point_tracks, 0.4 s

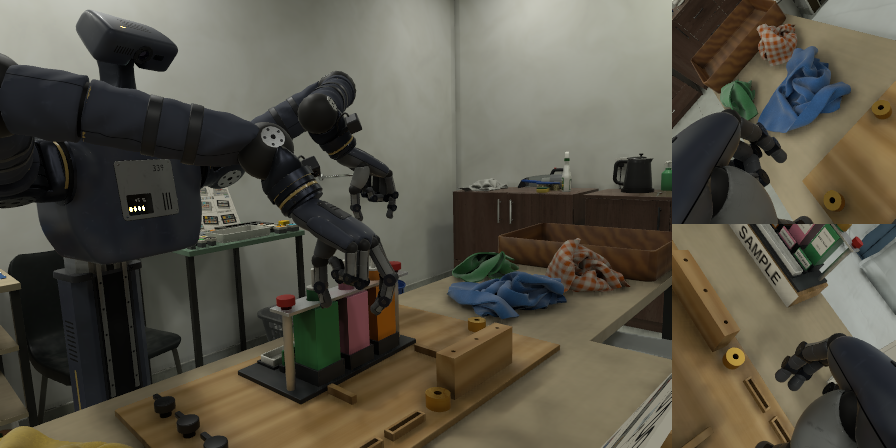R 20 98 633, 4 99 14, 94 1 -35, 55, tips 15 12 124, 24 82 125, 6 82 125, -10 40 66, -21 39 60. L 76 -21 961, 5 99 14, -89 11 -44, 36, tips 15 -12 124, 15 -82 126, 6 -43 74, -10 -40 66, -21 -39 60. Base. Camera 1153, -5 -99 -14
0: (347.3, 206.7, 0.616)
1: (323.6, 296.7, 0.646)
2: (378.8, 300.8, 0.620)
3: (0.015, 0.012, 0.124)
4: (0.024, 0.082, 0.125)
5: (0.006, 0.082, 0.125)
6: (-0.010, 0.040, 0.066)
7: (-0.021, 0.039, 0.060)
10: (371.0, 150.9, 0.945)
11: (361.4, 213.9, 0.949)
12: (385.5, 211.1, 0.973)
13: (0.015, -0.012, 0.124)
14: (0.015, -0.082, 0.126)
15: (0.006, -0.043, 0.074)
16: (-0.010, -0.040, 0.066)
17: (-0.021, -0.039, 0.060)
base: (0.000, 0.000, 0.000)

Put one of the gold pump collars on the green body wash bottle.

0: (411.1, 239.8, 0.627)
1: (385.4, 327.6, 0.655)
2: (442.7, 331.4, 0.632)
10: (378.4, 153.5, 0.981)
11: (371.0, 214.4, 0.980)
12: (389.3, 211.2, 1.017)
14: (0.015, -0.081, 0.125)
15: (0.007, -0.043, 0.074)
